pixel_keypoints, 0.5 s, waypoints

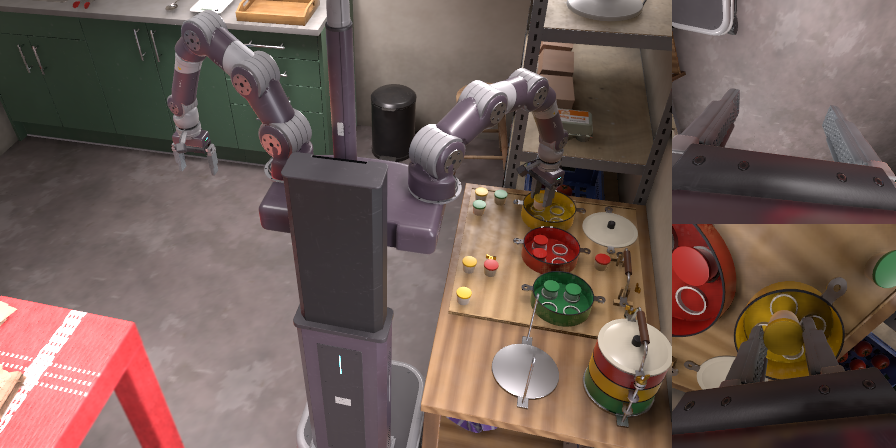R 630 -80 1974, 6 74 67, -50 -56 67, 41. L -410 -168 1915, 5 75 66, -96 -14 23, 94. Base. Camera 1396, -5 -74 -67

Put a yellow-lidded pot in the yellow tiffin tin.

R707431516707483517695469514 L354364500 B500500500
